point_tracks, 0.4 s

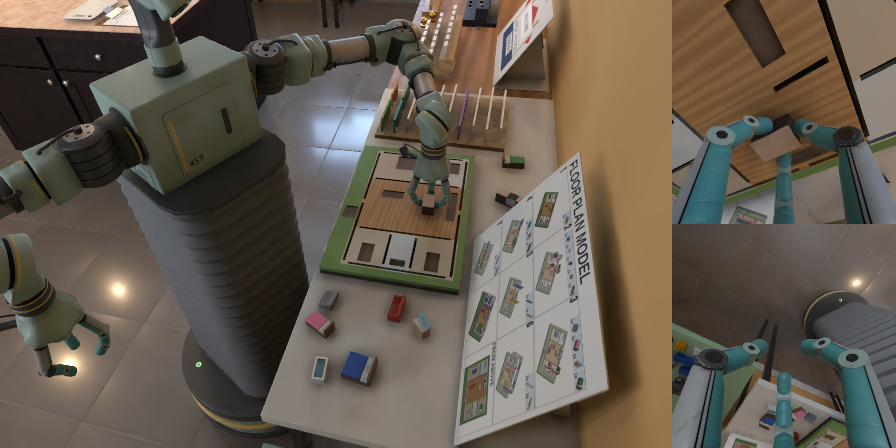R -439 222 845, 8 71 70, 24 -70 67, 43, tips 0 -29 147, 26 15 147, -26 15 147. L 245 -64 1289, 7 72 69, 26 -68 68, 29, tips 0 21 146, 21 -11 146, -20 -12 146. Base. Camera 928, -8 -71 -70
0: (45.0, 312.0, 0.761)
1: (68.3, 369.0, 0.824)
2: (90.3, 336.7, 0.866)
3: (0.000, -0.029, 0.147)
4: (0.026, 0.015, 0.147)
5: (-0.026, 0.015, 0.147)
10: (431.6, 161.8, 1.206)
11: (429.9, 192.8, 1.306)
12: (427.4, 204.9, 1.272)
13: (0.000, 0.021, 0.146)
14: (0.021, -0.011, 0.146)
15: (-0.020, -0.012, 0.146)
base: (0.000, 0.000, 0.000)

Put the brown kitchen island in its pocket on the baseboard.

0: (44.9, 312.0, 0.761)
1: (68.2, 369.2, 0.824)
2: (90.3, 336.6, 0.867)
3: (0.000, -0.030, 0.147)
10: (431.4, 163.0, 1.208)
11: (429.9, 193.0, 1.310)
12: (427.0, 206.8, 1.272)
13: (0.000, 0.025, 0.146)
14: (0.025, -0.014, 0.146)
15: (-0.023, -0.013, 0.146)
